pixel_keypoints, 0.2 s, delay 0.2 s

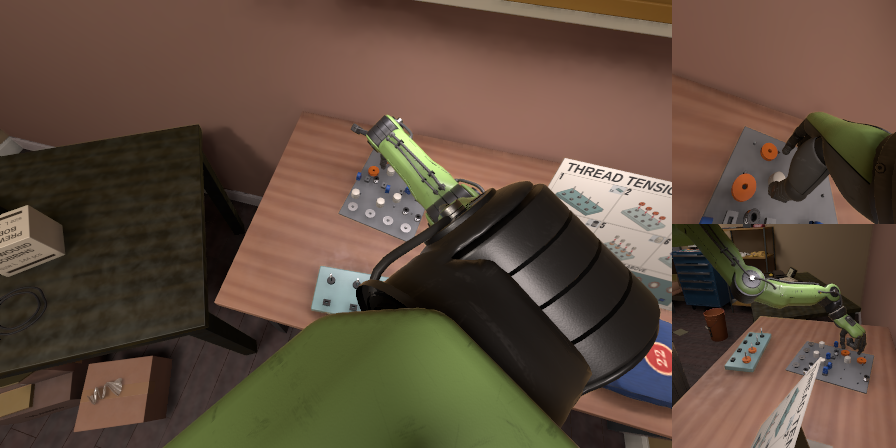R 161 -195 924, -3 46 89, 62 -69 37, 29, tips 15 16 125, 15 77 126, 7 43 74, -10 40 66. Base. Head -40 62. Camera 785, 0 -47 -88

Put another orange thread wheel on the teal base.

R562349529548401525558383528t500500500m500500500r500500500 B500500500 E500500
